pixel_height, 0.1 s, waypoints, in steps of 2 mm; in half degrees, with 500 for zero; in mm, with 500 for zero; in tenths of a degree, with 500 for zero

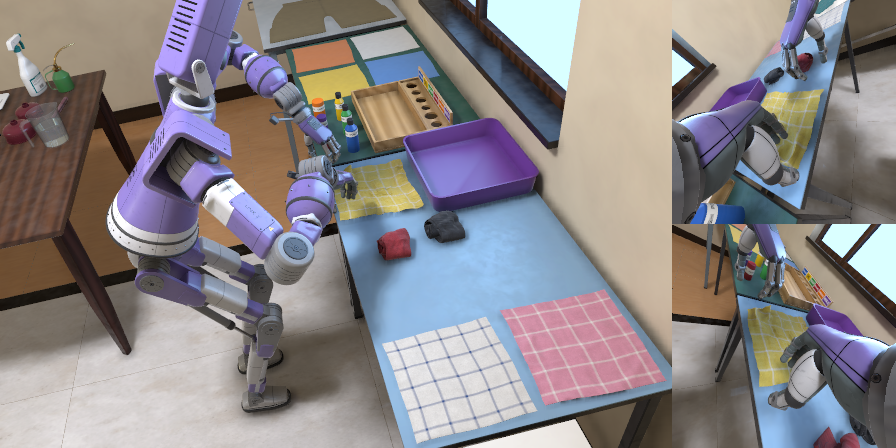R -127 1033 1270, 1 100 2, 48 -2 88, 52, tips 15 14 125, 21 80 125, 4 81 125, -13 81 122. L -182 1027 1485, 3 100 -2, -80 4 60, 51, tips 14 -14 124, 21 -80 126, 4 -80 126, -13 -80 121. Base. Camera 1876, -9 66 75, 99 13 0

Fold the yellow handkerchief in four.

R338199421505511495499t500500500i500500500m500500500r500500500 L322160423498490495502t500500500i500499500m500499500r501499500 B500500500
